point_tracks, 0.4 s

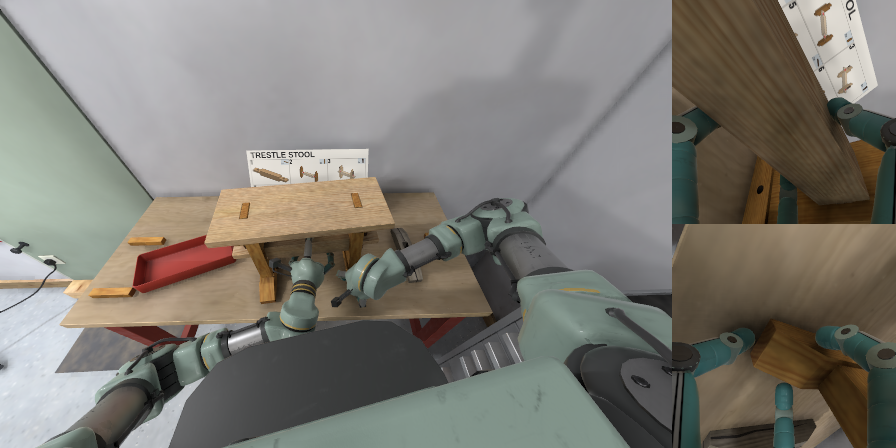R 64 183 695, -6 31 95, -13 -94 30, 62, tips 0 -37 146, 34 19 147, -35 20 147. L -69 66 670, 5 -60 80, 0 -80 -60, 76, tips 0 48 146, 38 -18 146, -43 -19 146. Base. Camera 669, 0 -67 -75
0: (362.4, 279.2, 0.581)
1: (357.7, 295.7, 0.683)
2: (353.5, 268.7, 0.707)
3: (0.000, -0.037, 0.146)
4: (0.034, 0.019, 0.147)
5: (-0.035, 0.020, 0.147)
10: (305.6, 276.8, 0.574)
11: (311.0, 232.6, 0.641)
12: (312.9, 256.4, 0.699)
13: (0.000, 0.048, 0.146)
14: (0.038, -0.018, 0.146)
15: (-0.043, -0.019, 0.146)
base: (0.000, 0.000, 0.000)

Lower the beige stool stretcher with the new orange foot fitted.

0: (363.0, 279.1, 0.574)
1: (358.4, 297.2, 0.675)
2: (353.7, 267.3, 0.702)
3: (0.000, -0.043, 0.146)
4: (0.037, 0.021, 0.147)
5: (-0.037, 0.021, 0.147)
10: (308.0, 275.8, 0.574)
11: (312.6, 231.4, 0.641)
12: (314.1, 256.6, 0.701)
13: (0.000, 0.032, 0.144)
14: (0.052, -0.007, 0.144)
15: (-0.055, -0.010, 0.144)
base: (0.000, 0.000, -0.001)
